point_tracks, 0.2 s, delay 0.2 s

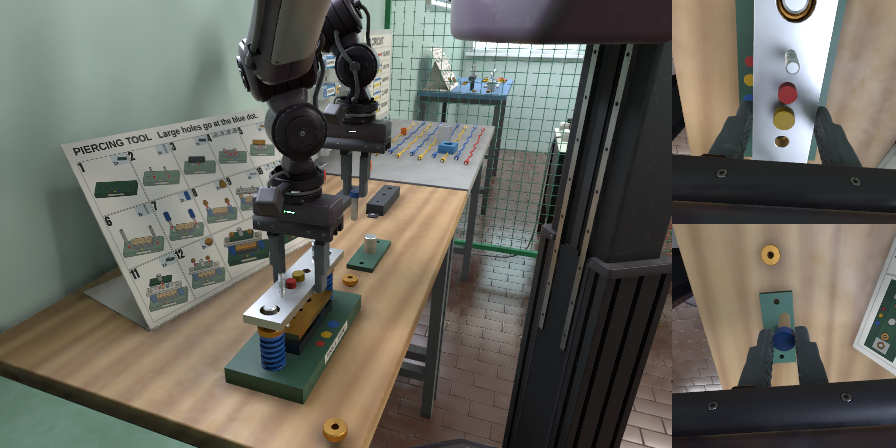R 34 -63 837, 0 92 39, -94 -14 33, 19. L -50 74 654, 0 92 39, -93 -14 33, 52. Base. Camera 427, 0 -92 -39
0: (355.6, 119.6, 0.791)
1: (364.7, 189.0, 0.831)
2: (344.0, 186.5, 0.844)
10: (296.4, 194.9, 0.607)
11: (275.8, 272.2, 0.666)
12: (322.9, 281.6, 0.642)
base: (0.000, 0.000, 0.000)

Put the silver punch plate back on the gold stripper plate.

0: (355.7, 119.4, 0.791)
1: (359.8, 188.3, 0.834)
2: (348.9, 187.0, 0.841)
10: (297.0, 198.8, 0.609)
11: (279.5, 276.0, 0.666)
12: (319.8, 284.3, 0.646)
